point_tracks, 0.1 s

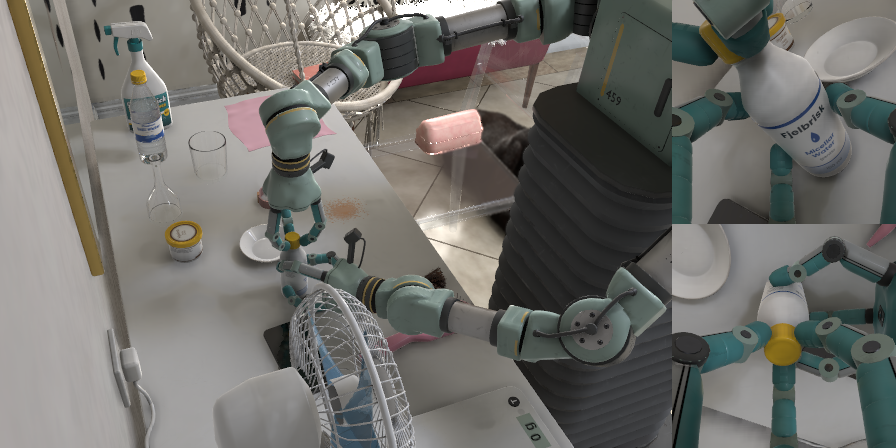R -74 23 1168, -2 76 65, 36 61 -70, 21, tips 0 -19 146, 15 8 146, -17 10 145. L -78 88 1207, -84 -17 51, 51 -56 65, 50, tips 0 39 147, 25 -17 145, -24 -17 145. Camera 917, 2 -76 -65
0: (290.6, 180.7, 1.089)
1: (288.3, 229.1, 1.182)
2: (296.0, 244.2, 1.153)
3: (0.000, -0.019, 0.146)
4: (0.015, 0.008, 0.146)
5: (-0.017, 0.010, 0.145)
10: (348.9, 287.6, 1.145)
11: (302.0, 260.7, 1.230)
12: (280.0, 284.7, 1.184)
13: (0.000, 0.039, 0.147)
14: (0.025, -0.017, 0.145)
15: (-0.024, -0.017, 0.145)

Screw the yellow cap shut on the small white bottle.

0: (291.0, 184.6, 1.094)
1: (294.3, 234.9, 1.182)
2: (290.7, 244.9, 1.163)
3: (0.000, -0.002, 0.138)
4: (-0.001, -0.004, 0.136)
5: (-0.001, -0.003, 0.136)
10: (348.8, 287.5, 1.146)
11: (299.7, 263.2, 1.225)
12: (282.5, 281.9, 1.190)
13: (0.000, 0.018, 0.141)
14: (0.021, 0.000, 0.141)
15: (-0.021, -0.001, 0.141)
